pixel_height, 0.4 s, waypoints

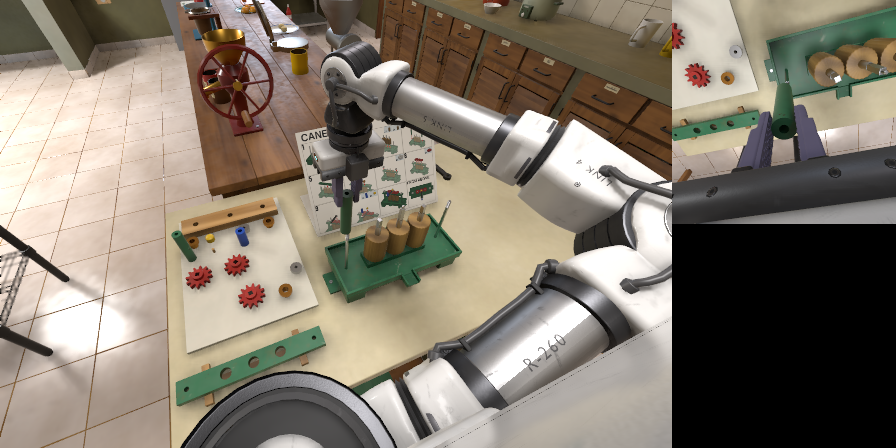R 20 381 404, 0 100 0, 93 0 38, 23. Base. Head -22 49. Camera 680, 0 75 66, 100 0 0

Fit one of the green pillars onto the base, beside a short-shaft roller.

R348199292500500500477
